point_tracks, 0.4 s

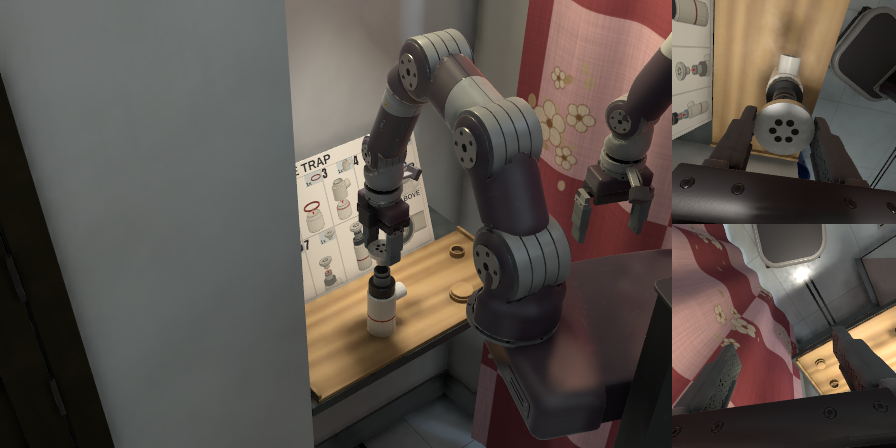R 463 8 1371, 3 80 61, -98 15 -15, 94. L 88 48 1524, 2 79 62, 60 48 -64, 55. Base. Camera 1182, -2 -79 -61
0: (619.5, 169.0, 1.299)
1: (637.1, 222.9, 1.380)
2: (575.1, 232.7, 1.363)
10: (382.2, 197.1, 1.450)
11: (394.1, 258.3, 1.501)
12: (369.0, 238.4, 1.548)
base: (0.000, 0.000, 0.000)

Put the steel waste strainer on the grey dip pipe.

0: (619.4, 168.9, 1.299)
1: (637.0, 222.8, 1.381)
2: (575.0, 232.6, 1.364)
10: (382.6, 205.5, 1.462)
11: (392.6, 264.6, 1.515)
12: (371.0, 247.2, 1.556)
